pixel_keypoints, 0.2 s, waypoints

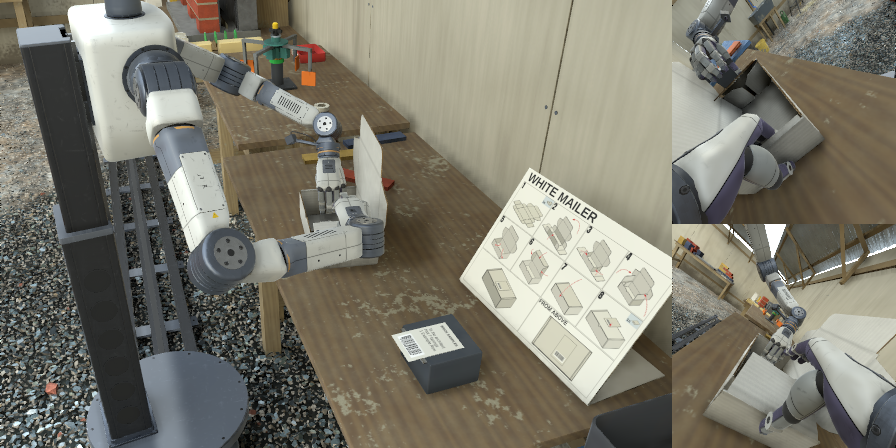R 12 9 1497, -11 39 91, -14 -92 38, 96, tips 15 -12 123, 22 106 124, 4 106 125, -12 107 122, -28 105 102. L -32 -42 1737, -1 86 51, -6 -51 86, 3, tips 15 -33 123, 20 -52 125, 4 -51 124, -12 -57 120, -27 -49 109. Base. Camera 883, 1 -86 -52

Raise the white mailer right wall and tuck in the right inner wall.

R509468507506531509500463506t500504502i500500500m500500500r500499500l500500500 L487416500487474498488478502t502474489i499519490m500508496l500500500
